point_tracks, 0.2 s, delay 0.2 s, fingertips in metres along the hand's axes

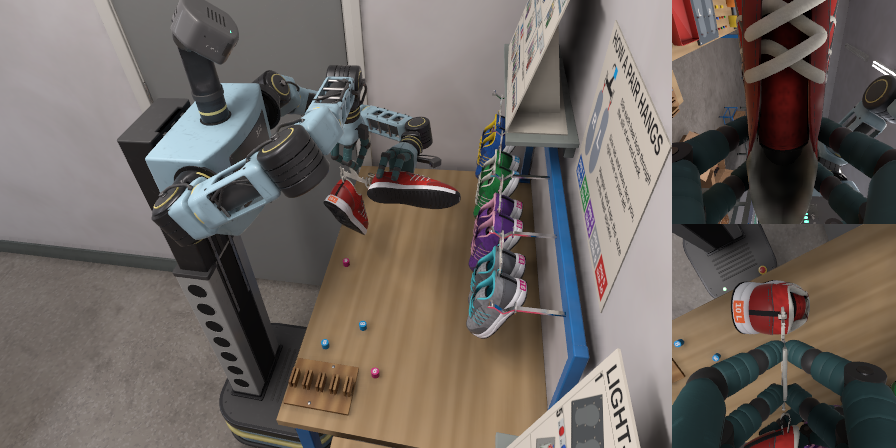R 36 -152 1166, 9 66 75, 61 -63 48, 0, tips 18 -5 130, 19 7 130, -19 6 130, -19 -6 130. L 120 -93 1116, -43 65 -63, -11 -73 -67, 35, tips 19 25 129, 19 -26 130, -19 -25 130, -19 22 129. Base. Camera 1835, -12 -73 -67
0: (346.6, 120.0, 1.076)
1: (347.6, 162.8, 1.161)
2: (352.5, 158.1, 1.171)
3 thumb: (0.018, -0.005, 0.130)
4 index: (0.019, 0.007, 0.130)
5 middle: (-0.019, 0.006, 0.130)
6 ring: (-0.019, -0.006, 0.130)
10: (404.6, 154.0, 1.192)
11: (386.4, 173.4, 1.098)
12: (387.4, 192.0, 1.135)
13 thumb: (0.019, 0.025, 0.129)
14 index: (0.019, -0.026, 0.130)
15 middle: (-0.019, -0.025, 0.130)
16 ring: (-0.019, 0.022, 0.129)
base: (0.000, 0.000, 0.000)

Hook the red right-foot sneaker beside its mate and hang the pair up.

0: (346.5, 119.9, 1.076)
1: (347.5, 162.7, 1.161)
2: (352.4, 158.0, 1.170)
3 thumb: (0.018, 0.019, 0.115)
4 index: (0.019, -0.033, 0.092)
5 middle: (-0.019, -0.028, 0.104)
6 ring: (-0.019, 0.026, 0.109)
10: (403.5, 154.9, 1.193)
11: (384.9, 177.9, 1.106)
12: (386.0, 191.2, 1.134)
13 thumb: (0.019, 0.007, 0.123)
14 index: (0.019, 0.005, 0.116)
15 middle: (-0.019, 0.008, 0.116)
16 ring: (-0.019, -0.009, 0.115)
